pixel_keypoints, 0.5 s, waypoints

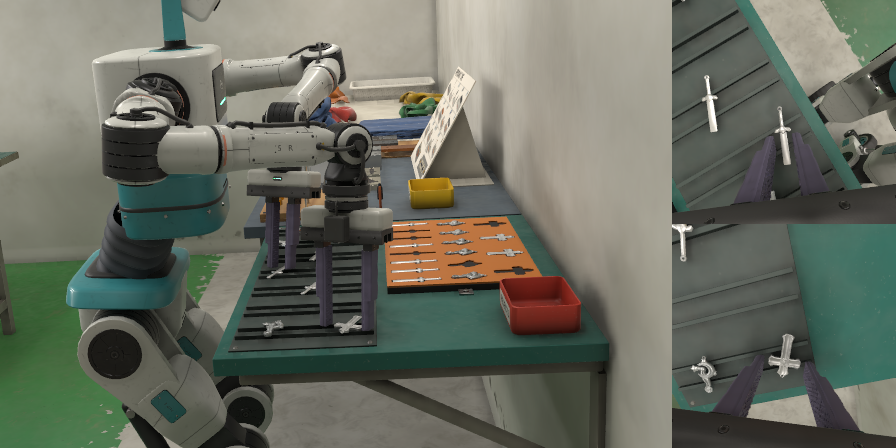R 16 141 1265, 1 99 13, 91 5 -41, 56. L -99 69 1557, -3 100 7, -91 -6 41, 24. Base. Camera 1291, -6 -96 -26

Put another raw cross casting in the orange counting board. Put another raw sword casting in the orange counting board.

R509522500498639495522644506 L447458500441555497450556503 B500500500
